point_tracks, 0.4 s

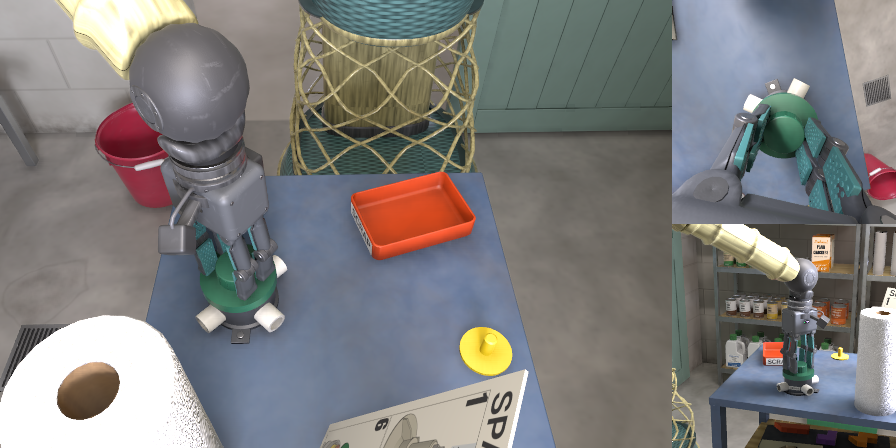R -109 41 585, 0 64 77, -82 -45 37, 43. Camera 555, 0 -64 -77
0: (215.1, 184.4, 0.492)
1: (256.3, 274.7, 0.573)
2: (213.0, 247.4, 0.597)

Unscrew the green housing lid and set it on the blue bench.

0: (213.4, 184.5, 0.491)
1: (257.9, 256.4, 0.587)
2: (209.0, 266.1, 0.580)
